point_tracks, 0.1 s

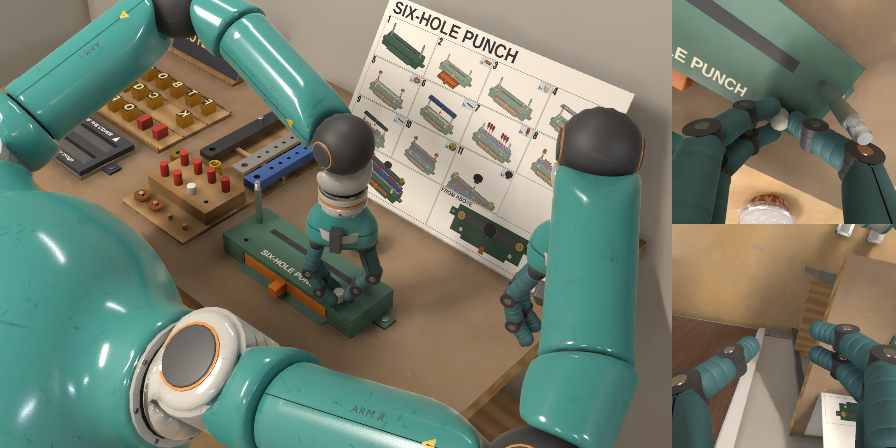R 226 116 957, -1 77 64, -86 -33 39, 40, tips 0 -29 146, 12 28 146, -12 28 146. L 7 88 1235, -1 77 64, 97 15 -17, 3, tips 0 10 145, 12 -11 146, -12 -10 146. Base. Camera 909, 1 -77 -64
0: (576.2, 247.5, 0.880)
1: (584.7, 347.3, 0.945)
2: (528.6, 325.4, 0.968)
3: (0.000, -0.029, 0.146)
4: (0.012, 0.028, 0.146)
5: (-0.012, 0.028, 0.146)
10: (341.6, 219.5, 1.158)
11: (349.1, 291.2, 1.233)
12: (331.8, 288.2, 1.237)
13: (0.000, 0.010, 0.145)
14: (0.012, -0.011, 0.146)
15: (-0.012, -0.010, 0.146)
base: (0.000, 0.000, 0.000)

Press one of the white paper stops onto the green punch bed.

0: (576.4, 247.4, 0.880)
1: (585.0, 347.3, 0.945)
2: (528.7, 325.3, 0.968)
4: (0.012, 0.028, 0.147)
5: (-0.012, 0.028, 0.147)
10: (342.0, 220.8, 1.159)
11: (348.1, 292.1, 1.234)
12: (333.3, 289.5, 1.237)
13: (0.000, 0.001, 0.141)
14: (0.012, -0.004, 0.143)
15: (-0.012, -0.002, 0.143)
